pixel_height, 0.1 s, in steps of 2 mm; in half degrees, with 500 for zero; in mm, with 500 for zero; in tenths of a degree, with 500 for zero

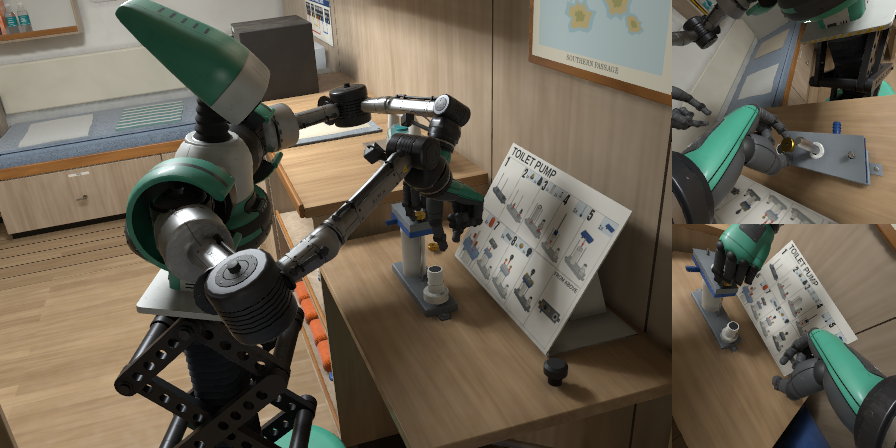R 148 507 981, 0 100 -1, 72 1 70, 10, tips 15 29 124, 15 65 125, 7 43 74, -10 40 66, -22 39 59. L 123 562 1219, -2 100 0, 65 1 76, 9, tips 11 -31 124, 20 -65 125, 7 -45 70, -10 -42 62, -21 -41 56. Base. Camera 1550, -4 42 91, 100 10 0

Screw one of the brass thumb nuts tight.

R449238522500500500499t500500500i499500500m500500500r500500500l500500500 L419212494500500500491t497486498i503514497m500500500r500500500l500500500 B500500500
